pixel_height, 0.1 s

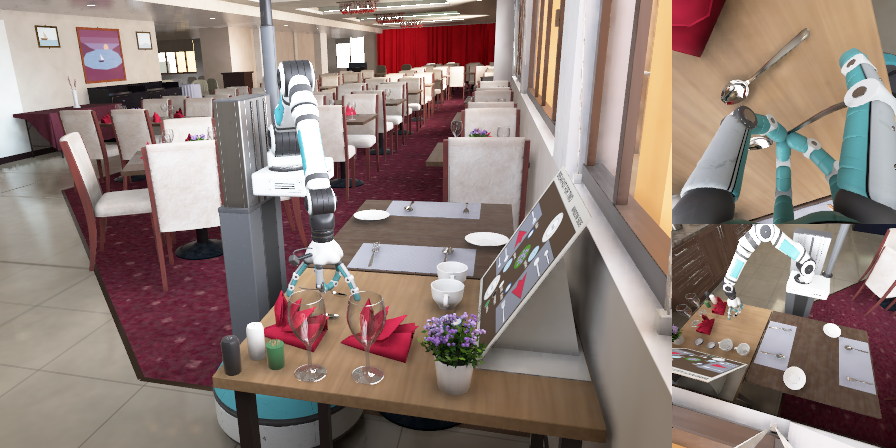R -54 610 1340, 0 100 0, 24 0 97, 2, tips 0 -8 132, 93 -30 143, 7 8 133, -6 7 133, -93 -30 143. Base. Camera 659, -1 30 95, 100 4 0

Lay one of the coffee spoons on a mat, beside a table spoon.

R335285050500502501498t500503498i500500500m497497497r503497497l500500500 B500500500
